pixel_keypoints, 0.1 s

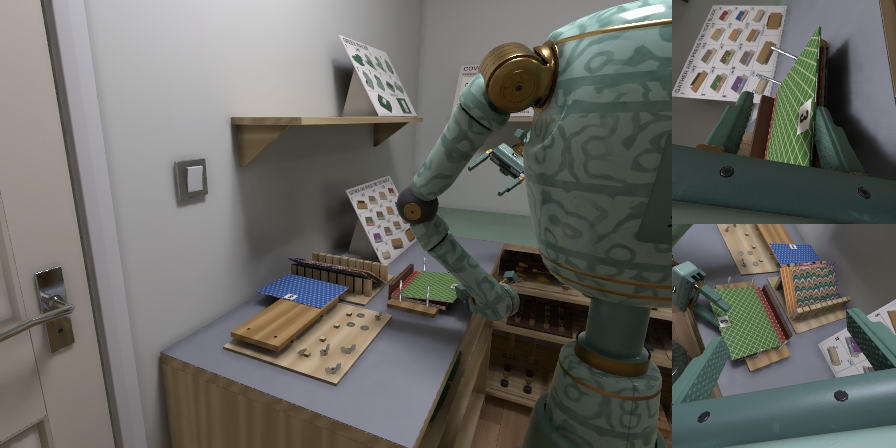R 453 -135 1217, -81 56 -17, -57 -68 47, 110. L 345 157 1133, -12 -10 99, 22 97 13, 56. Base. Camera 507, 0 -97 -25

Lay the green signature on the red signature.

R678400500 L641599500625611502618552498 B500500500
